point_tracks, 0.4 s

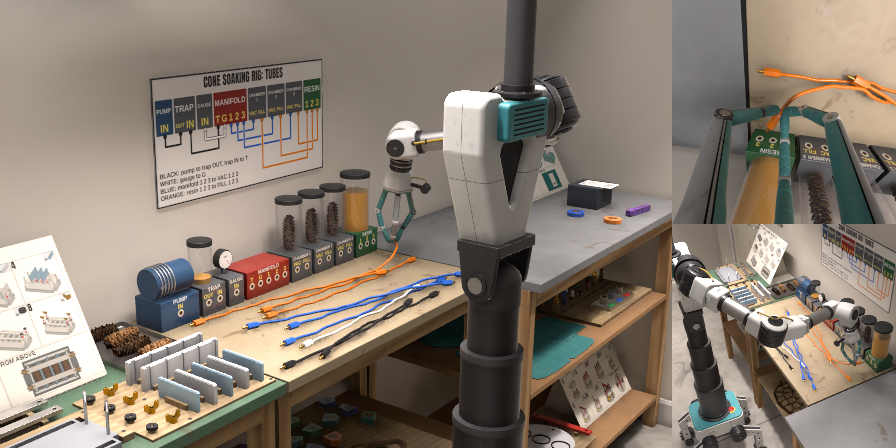R 152 40 2558, -9 92 39, -87 11 -47, 3, tips 0 -14 199, 4 1 200, -3 3 200. Base. Camera 1634, 0 -96 -26
0: (395.6, 197.0, 2.511)
1: (394.0, 237.1, 2.563)
2: (387.0, 238.1, 2.553)
3: (0.000, -0.014, 0.199)
4: (0.004, 0.001, 0.200)
5: (-0.003, 0.003, 0.200)
base: (0.000, 0.000, 0.000)

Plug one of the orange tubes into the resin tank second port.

0: (395.4, 205.3, 2.539)
1: (390.1, 244.4, 2.592)
2: (385.5, 246.2, 2.576)
3: (0.000, -0.006, 0.197)
4: (-0.007, -0.003, 0.196)
5: (0.006, -0.004, 0.195)
